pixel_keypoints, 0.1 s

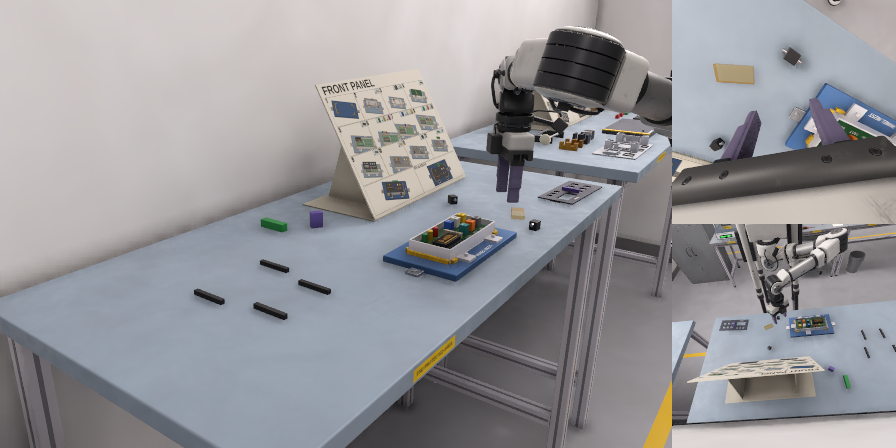R 336 -65 1201, 0 94 33, 4 33 -94, 62. Base. Camera 416, 0 -94 -34

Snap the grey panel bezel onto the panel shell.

R689353533686433528681448536
